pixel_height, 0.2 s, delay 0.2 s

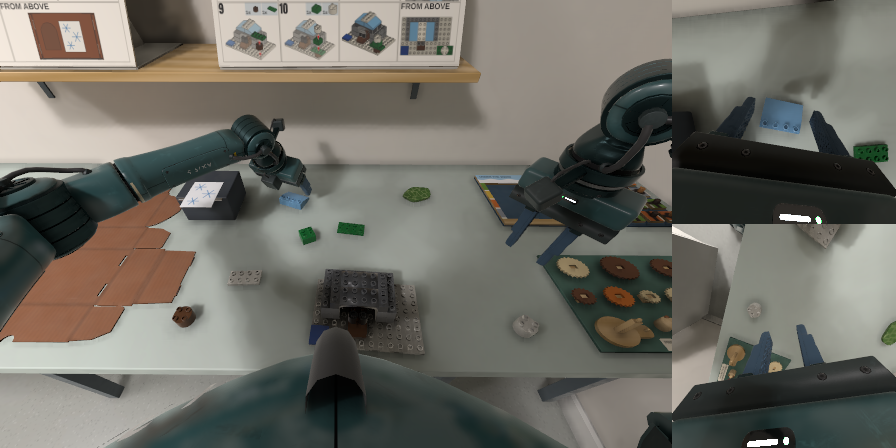R 290 302 247, 1 100 1, -63 0 78, 35. L -111 408 533, 18 87 46, 92 1 -39, 77. Base. Head 0 46. Camera 458, 0 72 70, 100 0 0

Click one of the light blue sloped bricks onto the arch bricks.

R529246157 L292189039500500499500 B500500500
